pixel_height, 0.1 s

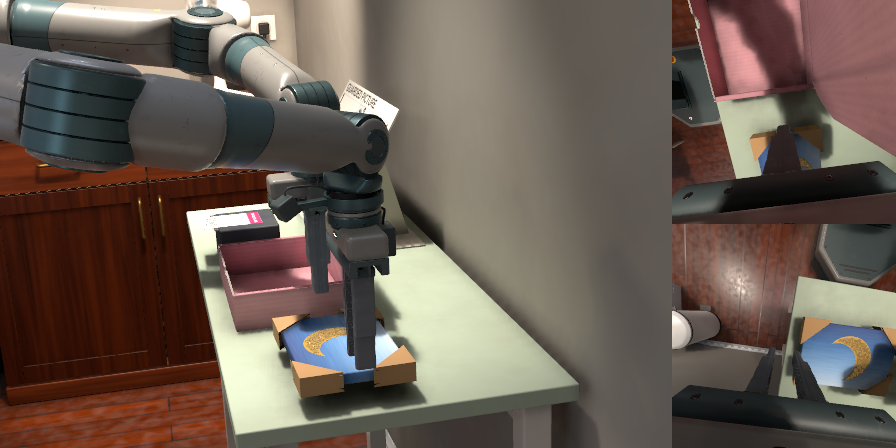R 4 490 1105, 0 100 0, -21 0 98, 32. L -50 491 1358, 0 100 0, 98 0 21, 0. Base. Camera 580, -2 28 96, 100 5 0

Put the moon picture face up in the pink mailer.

R361354085500500500500 L319285085500500500501
